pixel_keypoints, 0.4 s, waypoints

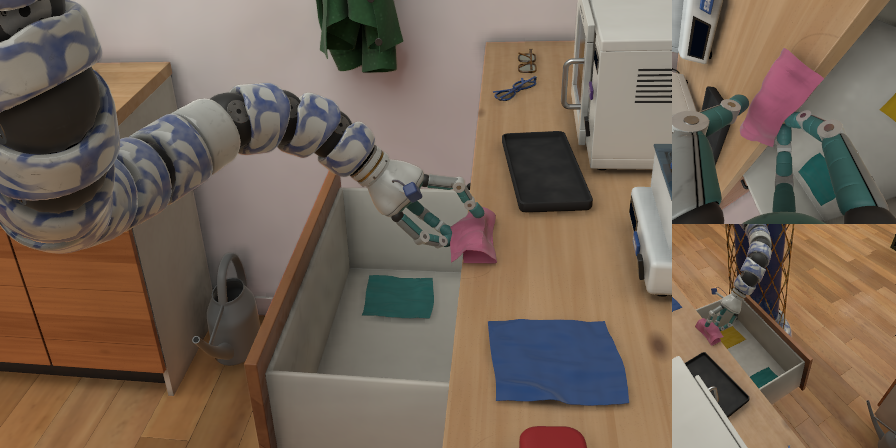R 174 13 1220, 76 60 25, -63 62 46, 32, tips 0 -52 147, 8 5 146, -9 5 147. Camera 1557, -8 -86 -50

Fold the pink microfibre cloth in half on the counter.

R551470515624517510605547509t500500500i500500500m499500499
